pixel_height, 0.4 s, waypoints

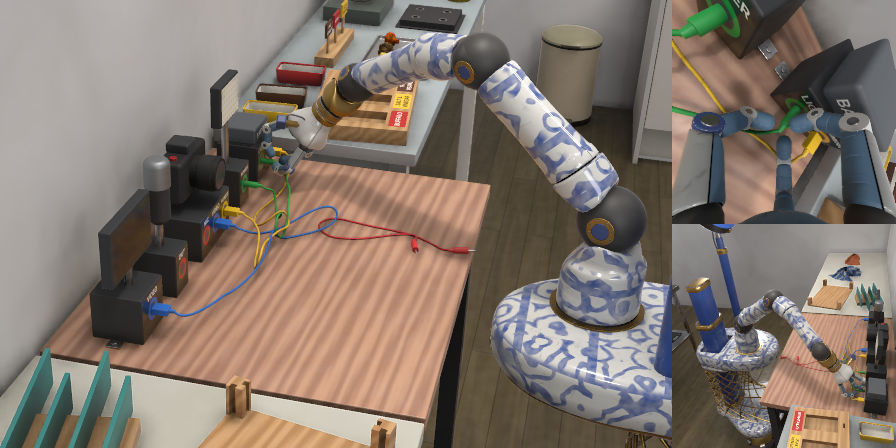R -91 946 2041, -63 76 17, -7 -27 96, 20, tips 0 -20 133, 14 8 131, -16 10 132. Base. Camera 989, 2 47 88, 100 -3 0

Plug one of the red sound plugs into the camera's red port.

R284149073500500500504t500501499i503503501m500500500 B500500500
